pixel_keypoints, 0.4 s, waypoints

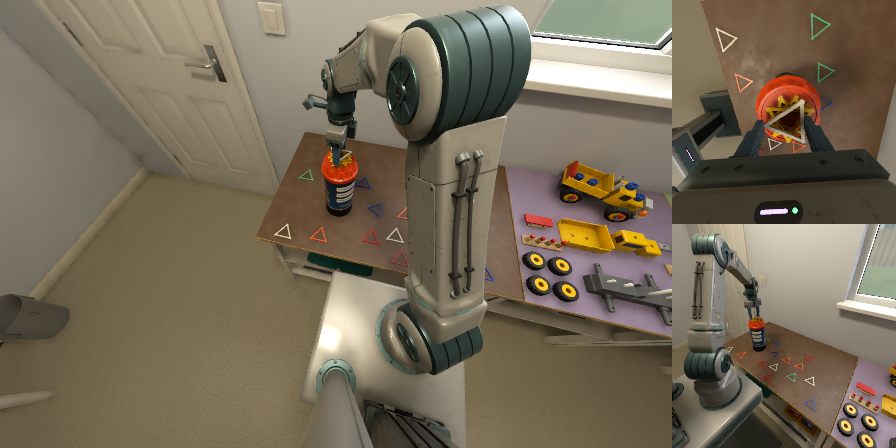R 11 -216 689, 0 48 87, 28 -84 47, 56. Base. Camera 1538, 0 -48 -87

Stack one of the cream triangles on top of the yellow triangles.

R503344506498412500507380511 B500500500
